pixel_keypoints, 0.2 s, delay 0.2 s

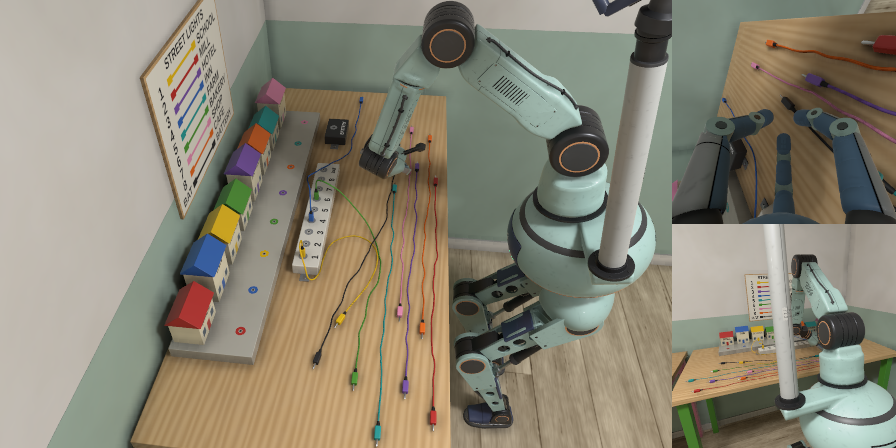R 168 -185 1600, 26 -13 96, -17 97 17, 27, tips 0 -23 146, 18 11 146, -19 10 147. Base. Camera 1790, -2 -72 -69

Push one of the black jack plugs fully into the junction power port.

R556399533563387531561407530t500501500i500499500m501500500 B500500500
